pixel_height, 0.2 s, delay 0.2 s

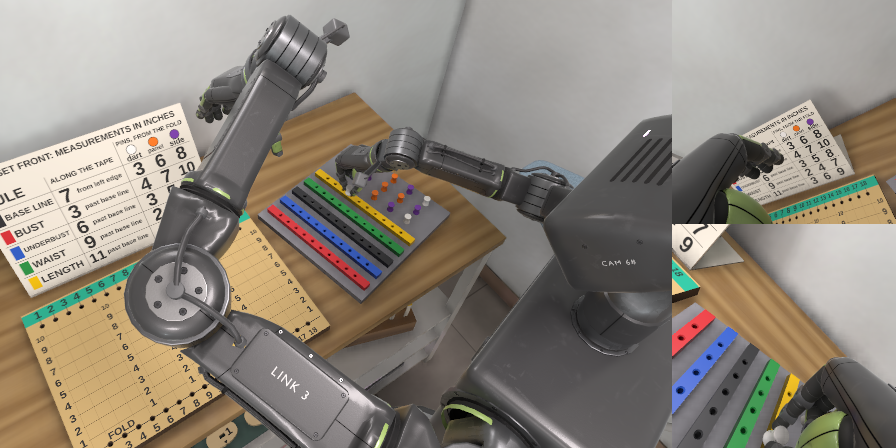R 92 905 766, 0 100 1, -73 -1 68, 1, tips 15 33 124, 16 56 125, 7 44 66, -10 40 58, -21 40 52. L -93 558 581, 0 100 0, 74 0 -67, 96, tips 15 12 123, 21 -106 124, 4 -106 125, -13 -107 122, -28 -104 102. Base. Camera 988, 6 81 59, 100 -7 0

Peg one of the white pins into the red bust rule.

R335221082500500500499t502517494i503483493m500501497r499501499l500500500 L248128430 B500500500
